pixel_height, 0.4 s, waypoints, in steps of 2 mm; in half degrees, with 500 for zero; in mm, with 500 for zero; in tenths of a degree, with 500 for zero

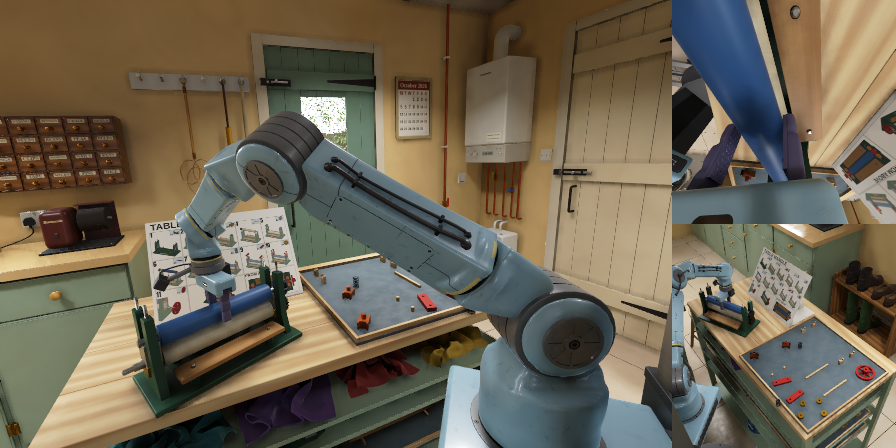R -288 315 642, 0 100 1, -72 0 69, 50. Base. Camera 1291, -1 21 98, 100 6 0

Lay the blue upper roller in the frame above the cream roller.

R211293504499501500472
